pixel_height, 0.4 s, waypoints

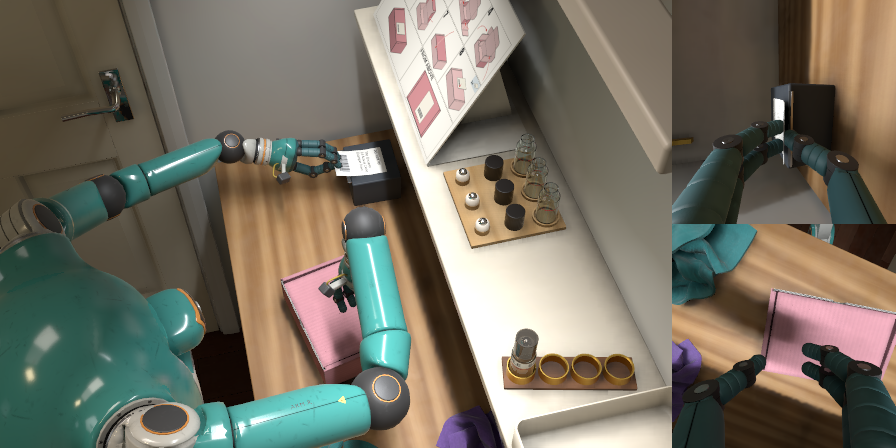R -49 1436 915, -9 99 -8, -60 1 80, 38, tips 0 -28 145, 12 27 147, -12 27 146. L -96 1504 1353, 95 32 4, -32 95 -1, 0, tips 0 7 145, 12 -7 147, -12 -6 146. Base. Camera 1595, -5 79 62, 100 6 0

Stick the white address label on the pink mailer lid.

R356312159t500499500i500500500m500500500 L330146143500500500500t500490495i500509496m500505498 B500500500
